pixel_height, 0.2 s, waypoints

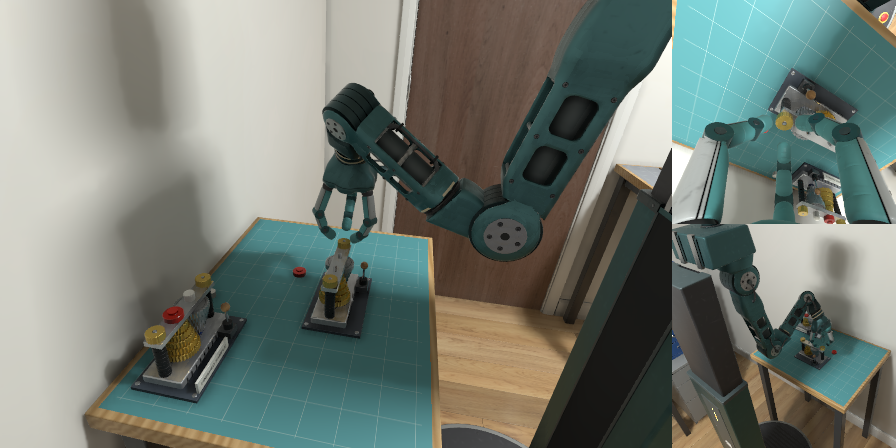R 25 338 617, -6 100 2, -20 1 -98, 33, tips 0 -25 153, 21 12 153, -21 12 153. Base. Camera 461, 1 47 88, 100 -3 0

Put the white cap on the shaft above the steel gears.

R326231123501491499488t500503500i498499500m502499500 B500500500
